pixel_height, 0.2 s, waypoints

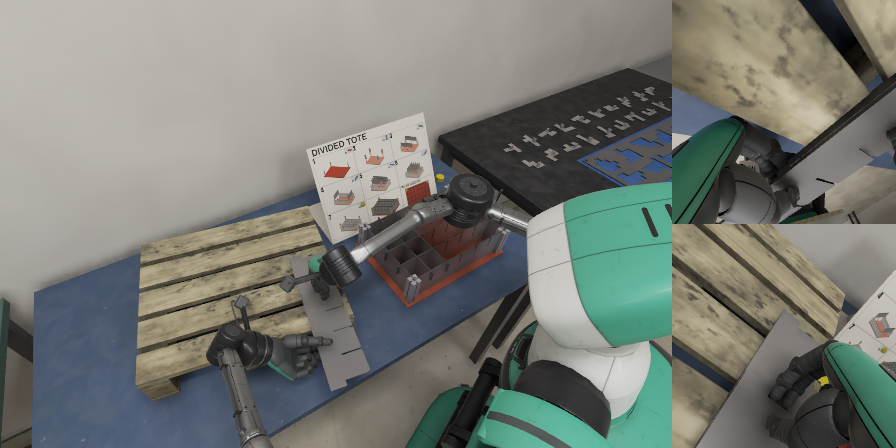R -39 736 483, 3 100 -7, -36 8 93, 13, tips 15 33 124, 23 61 125, 6 61 125, -10 40 66, -22 39 60. L -25 753 358, 98 0 18, 0 -100 0, 0, tips 15 -38 123, 24 -54 125, 6 -52 124, -10 -40 59, -21 -40 53. Base. Camera 858, 0 72 69, 100 1 0

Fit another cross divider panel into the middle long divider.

R320287137500500500513t500489501i500503500m500503500r500500500l500500499 L326344105500501501500t501487495i498509497m500507497r500500500l500499499 B500501500
